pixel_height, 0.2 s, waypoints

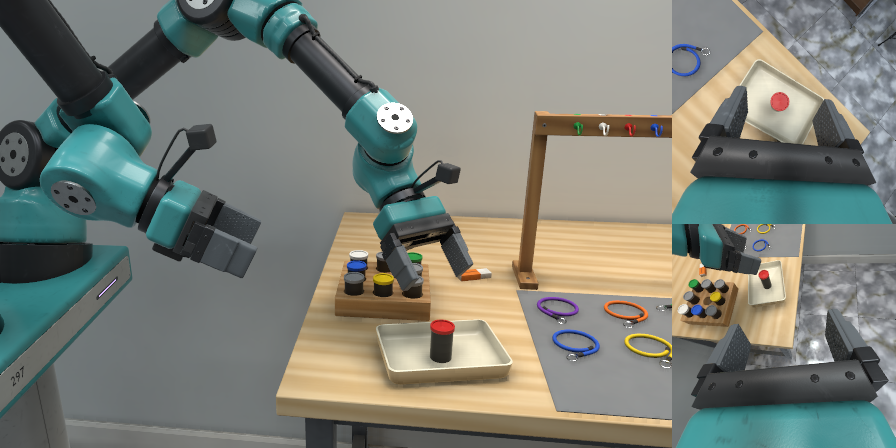R -111 263 660, 88 46 4, 8 -5 -100, 94. L 136 345 761, 36 66 -66, -88 1 -47, 82. Camera 476, 0 34 94, 100 1 0

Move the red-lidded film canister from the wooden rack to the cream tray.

R243243212 L426249154500500500508
